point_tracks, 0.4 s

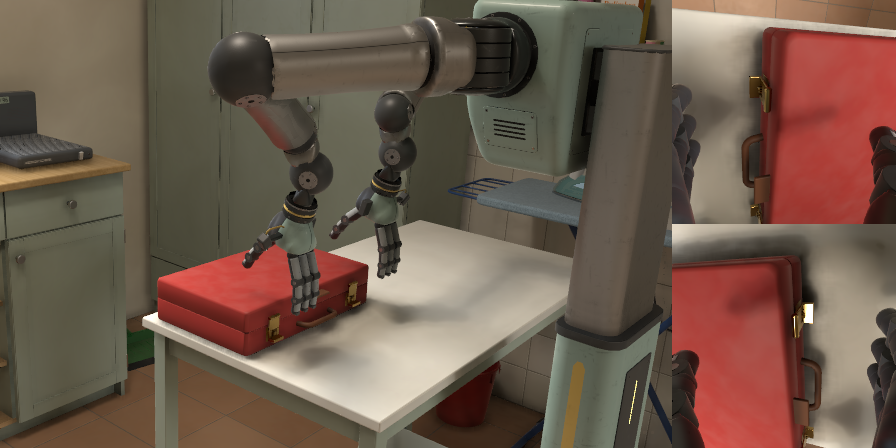R 54 56 1657, -29 85 44, 73 50 -46, 126, tips 0 -76 145, 23 74 146, 0 74 147, -23 74 147. L -111 108 1462, -29 85 44, -74 -50 46, 126, tips 0 76 145, 23 -74 147, 0 -74 146, -23 -74 146. Base. Camera 662, 6 -96 -28
0: (378.5, 200.6, 1.604)
1: (335.2, 232.2, 1.691)
2: (386.9, 267.5, 1.623)
3: (0.000, -0.076, 0.145)
4: (0.023, 0.074, 0.146)
5: (0.000, 0.074, 0.147)
6: (-0.023, 0.074, 0.147)
10: (292.7, 226.8, 1.409)
11: (248.5, 260.8, 1.496)
12: (303.5, 302.3, 1.429)
13: (0.000, 0.076, 0.145)
14: (0.023, -0.074, 0.147)
15: (0.000, -0.074, 0.146)
16: (-0.023, -0.074, 0.146)
base: (0.000, 0.000, 0.000)

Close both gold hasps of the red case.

0: (392.1, 183.9, 1.588)
1: (351.6, 223.2, 1.671)
2: (407.1, 251.2, 1.596)
6: (-0.023, 0.073, 0.147)
10: (298.8, 207.2, 1.386)
11: (257.7, 250.4, 1.469)
12: (316.5, 284.1, 1.394)
14: (0.023, -0.074, 0.146)
15: (0.000, -0.074, 0.147)
